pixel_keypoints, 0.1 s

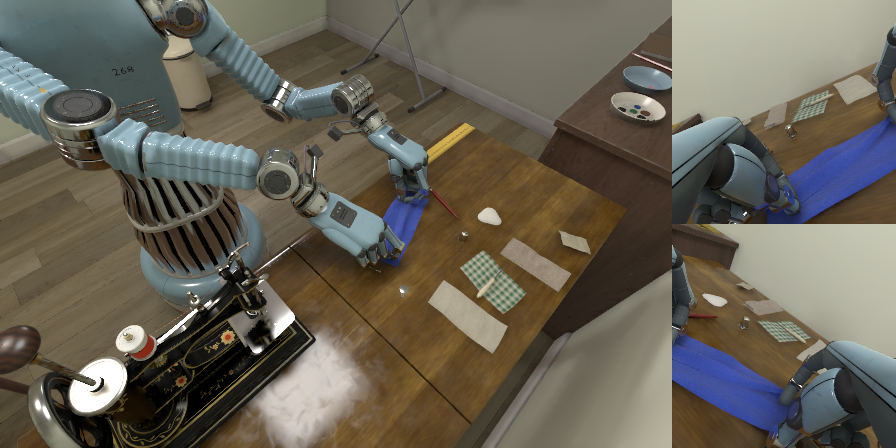R 70 45 687, 6 43 90, 90 37 -24, 30, tips 16 51 128, 17 126 127, 6 69 82, -9 63 72, -21 61 62. L 156 -61 768, -3 77 64, -85 -36 38, 0, tips 18 -82 125, 18 -94 127, 6 -70 80, -9 -62 65, -20 -61 57. Camera 592, 0 -60 -80

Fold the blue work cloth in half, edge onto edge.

R536493504521525504546541503t499499500i500501501m500500499r500500499l501500500 L579386500564457501573461501t499496498i501504499m501501496r500500497l501500498
